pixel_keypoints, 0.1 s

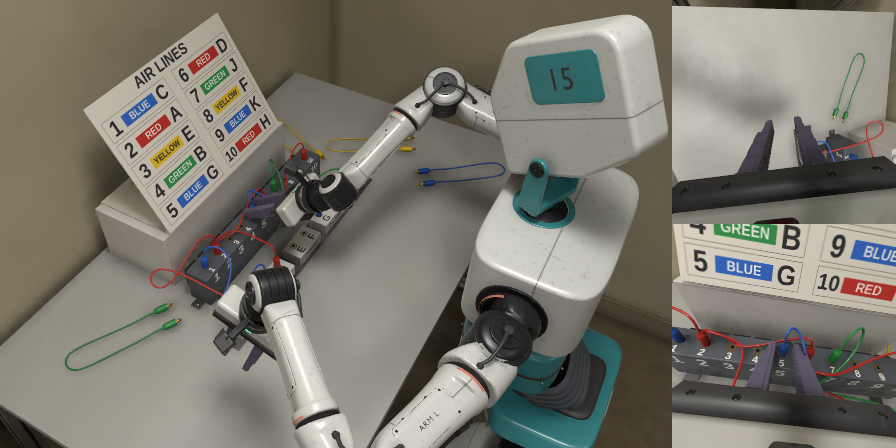R -182 -36 1508, -72 11 69, 49 -63 60, 28. L -173 232 1183, -30 53 79, -82 -57 7, 36. Base. Camera 1173, 1 -69 -72

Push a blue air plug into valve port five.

R456464499415483500425466498 L416653501 B500500500
